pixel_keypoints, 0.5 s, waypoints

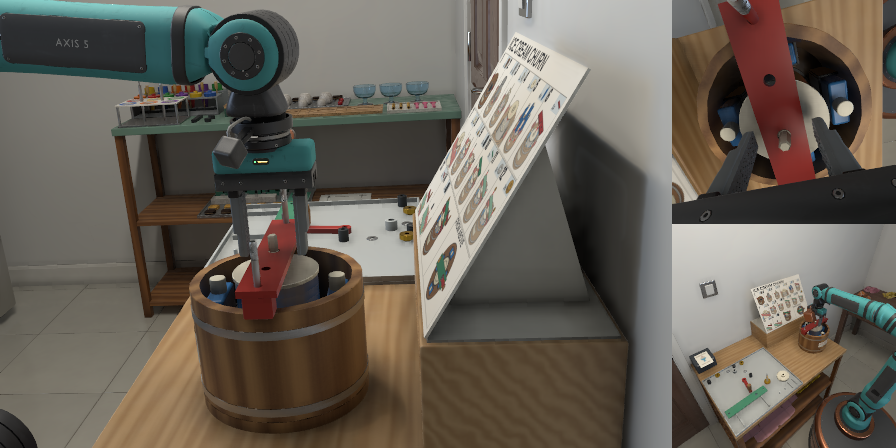R -74 24 862, 6 94 33, -99 3 10, 58. Camera 1284, -7 -95 -32

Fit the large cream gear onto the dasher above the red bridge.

R415266568453411557397409574
